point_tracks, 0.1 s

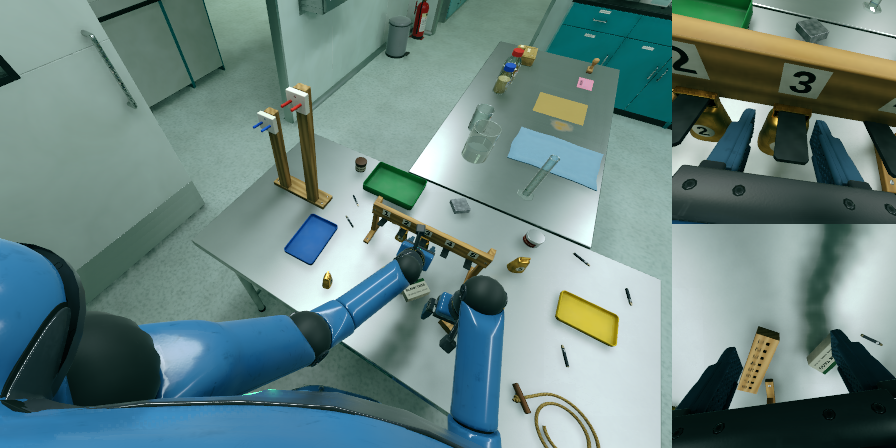R 275 247 731, 1 51 86, -91 -35 22, 94. L 275 71 932, 44 -20 88, 84 44 -32, 59. Base. Camera 900, 0 -58 -82
0: (461.6, 308.8, 0.627)
1: (467.1, 330.7, 0.718)
2: (422.2, 311.4, 0.743)
10: (412.8, 256.2, 0.827)
11: (432.0, 250.8, 0.920)
12: (409.1, 239.4, 0.945)
base: (0.000, 0.000, 0.000)

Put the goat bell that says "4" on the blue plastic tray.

10: (413.9, 254.1, 0.831)
11: (432.8, 248.9, 0.924)
12: (410.0, 237.6, 0.949)
